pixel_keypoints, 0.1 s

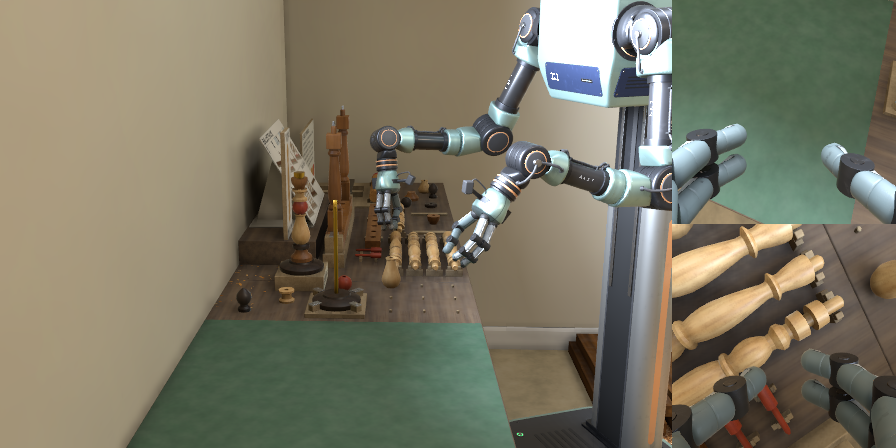R 152 1 2153, 7 100 -1, -51 3 -86, 24, tips 0 -21 145, 12 20 147, -12 20 146. L 242 57 1582, -61 79 5, -25 -25 94, 51, tips 0 35 145, 12 -34 147, -12 -34 147. Base. Camera 681, -1 -96 -26

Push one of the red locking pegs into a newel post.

R551440498554503507548506502t500500500i500501500m500500500 L654470500611532502626549498t500500500i500500500m500500500 B500500500
